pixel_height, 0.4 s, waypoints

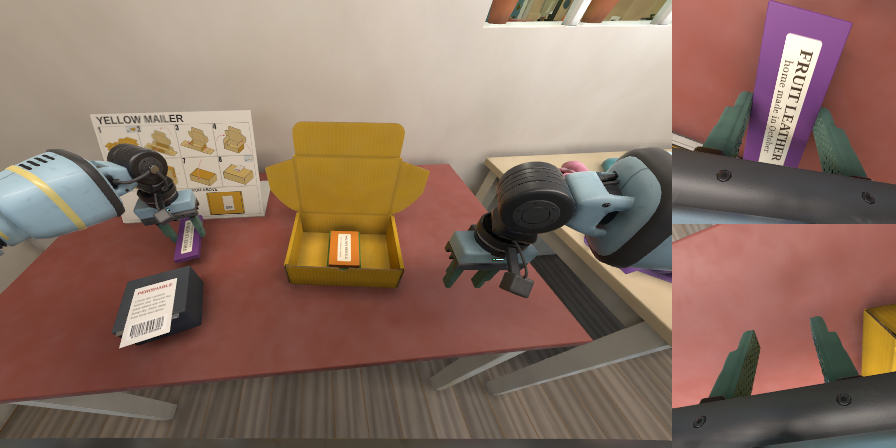R 247 390 224, -1 100 0, -100 -1 0, 46. L -389 444 389, -1 100 0, -94 -1 -34, 54. Base. Head 0 46. Camera 491, 0 72 69, 100 0 0

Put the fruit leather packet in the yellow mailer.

R462280101 L231226109500456501498 B500500500 E499500
